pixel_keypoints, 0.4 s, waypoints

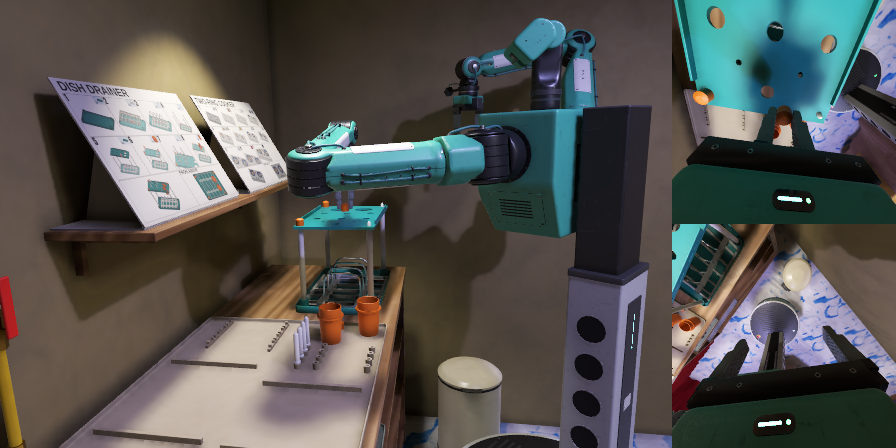R 443 -306 1601, 4 98 19, 75 -16 64, 110. L 26 -57 1410, 4 98 19, 98 0 -20, 23. Base. Camera 546, -4 -98 -19

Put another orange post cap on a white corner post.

R630308500619364500640362500 L525392591531448591521448589 B500500500
